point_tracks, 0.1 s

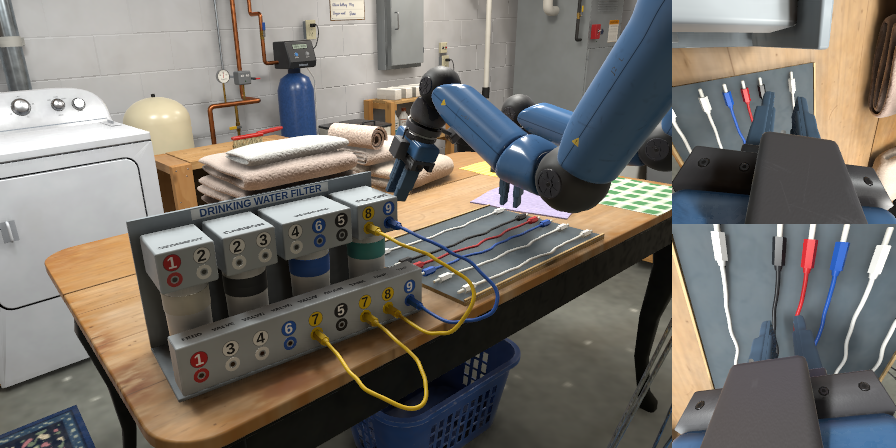R 432 -59 1312, 6 90 43, 78 22 -58, 22. L 124 -67 1077, -29 81 51, -33 -58 74, 22. Base. Camera 485, -5 -94 -33
0: (513.5, 152.9, 1.260)
1: (501.1, 197.6, 1.324)
2: (517.8, 201.0, 1.299)
10: (418.1, 137.1, 1.017)
11: (392.0, 184.4, 1.093)
12: (400.6, 195.6, 1.061)
base: (0.000, 0.000, 0.000)

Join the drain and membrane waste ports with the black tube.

0: (516.3, 155.3, 1.288)
1: (506.3, 199.1, 1.352)
2: (522.0, 202.5, 1.324)
10: (413.7, 160.5, 1.060)
11: (395.1, 210.7, 1.125)
12: (406.1, 219.2, 1.092)
